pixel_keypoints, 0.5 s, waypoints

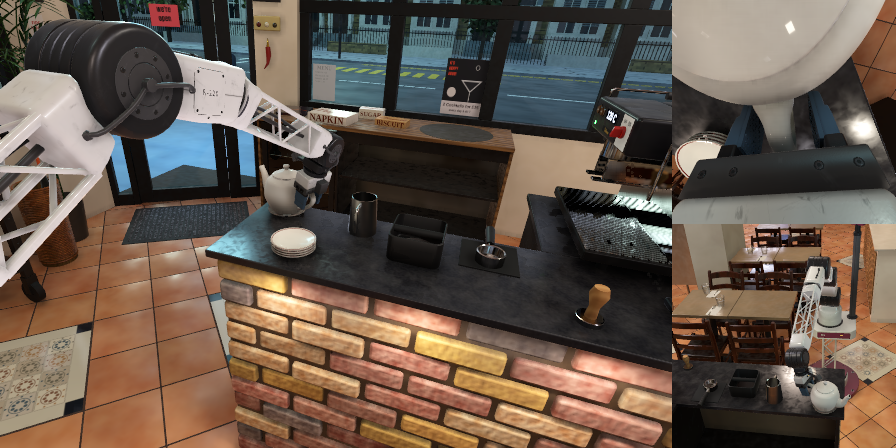R -86 -71 1168, -26 76 60, 67 -32 68, 50. Camera 543, 4 -89 -46

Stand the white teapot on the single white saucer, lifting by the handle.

R486366431466428429487419441
